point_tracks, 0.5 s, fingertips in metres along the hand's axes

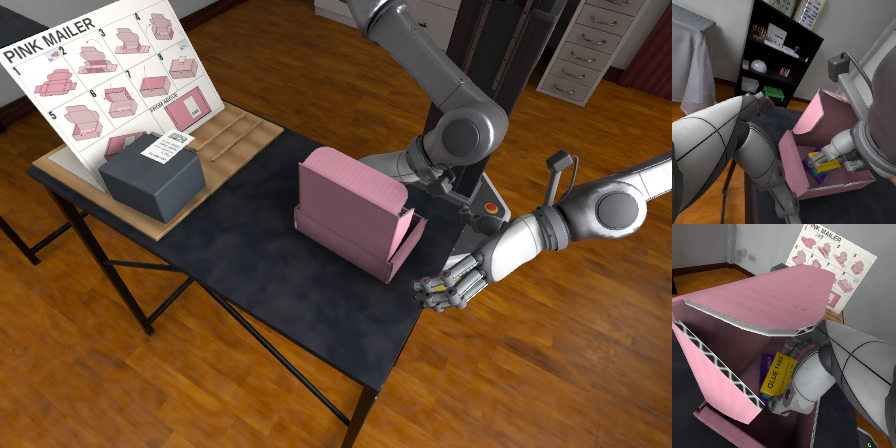R 40 -5 692, -18 74 64, -89 -41 23, 70, tips 12 8 134, 26 95 135, 7 95 135, -12 47 60. L 148 28 625, -74 -6 67, 52 -67 53, 104, tips 6 39 115, 25 -143 112, 6 -143 112, -11 -143 108. Base. Camera 1308, 7 -63 -78
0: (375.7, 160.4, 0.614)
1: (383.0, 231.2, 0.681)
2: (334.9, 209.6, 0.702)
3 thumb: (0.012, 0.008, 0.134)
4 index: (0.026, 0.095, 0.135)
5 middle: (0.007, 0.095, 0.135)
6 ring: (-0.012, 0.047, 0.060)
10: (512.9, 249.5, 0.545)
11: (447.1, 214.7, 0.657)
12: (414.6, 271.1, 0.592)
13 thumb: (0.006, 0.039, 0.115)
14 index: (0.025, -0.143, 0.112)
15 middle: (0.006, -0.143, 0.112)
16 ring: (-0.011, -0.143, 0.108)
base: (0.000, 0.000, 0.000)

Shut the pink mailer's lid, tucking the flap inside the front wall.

0: (374.6, 160.2, 0.615)
1: (378.1, 229.3, 0.683)
2: (337.8, 211.2, 0.700)
3 thumb: (0.011, 0.021, 0.134)
4 index: (0.025, 0.088, 0.135)
5 middle: (0.006, 0.088, 0.134)
10: (512.7, 249.6, 0.545)
11: (447.0, 214.8, 0.657)
12: (414.5, 271.3, 0.592)
13 thumb: (0.006, 0.038, 0.116)
14 index: (0.025, -0.143, 0.111)
15 middle: (0.006, -0.142, 0.113)
16 ring: (-0.011, -0.143, 0.109)
